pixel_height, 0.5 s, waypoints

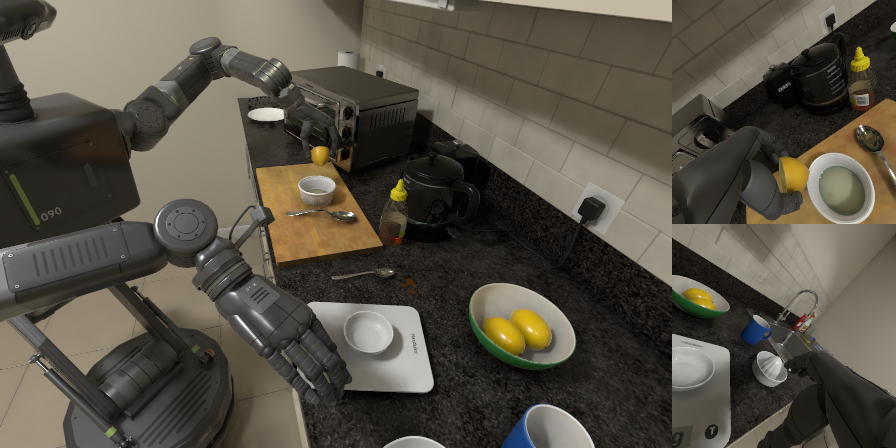R -21 405 244, 30 93 -20, 78 -36 -52, 96, tips 16 -12 123, 22 106 124, 4 106 125, -12 107 122, -28 102 104. L -23 393 872, 9 99 -10, -97 6 -24, 47, tips 16 -14 124, 21 -75 126, 4 -77 125, -12 -70 122, -28 -72 109. Camera 529, 3 59 81, 100 -5 0

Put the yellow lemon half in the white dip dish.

R241373162506500509500t500499500i500500500m500500500r500499500l499502498 L318156137493544504485t500486498i500510498m500505499r500500500l500500500
